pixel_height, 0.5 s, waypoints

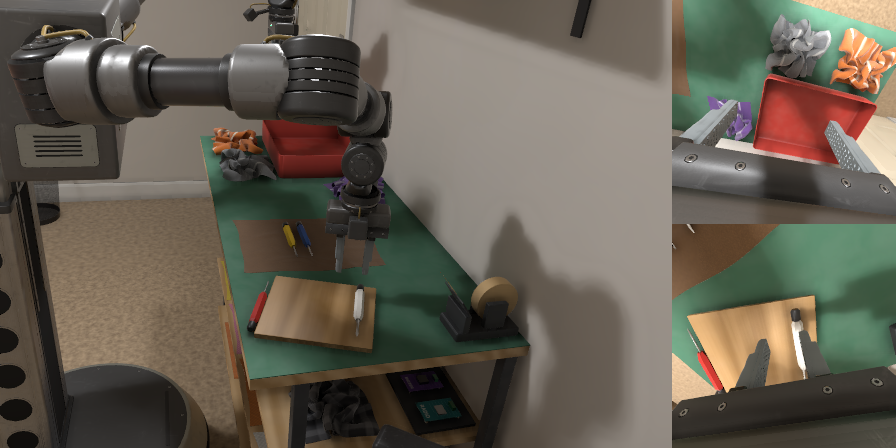R 75 532 912, 0 100 0, 100 0 -3, 37. L -125 311 1538, 0 100 0, -27 0 96, 110. Base. Camera 608, 4 44 90, 100 -8 0

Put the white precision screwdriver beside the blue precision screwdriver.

R359291046499506500500 L278067297 B500500500
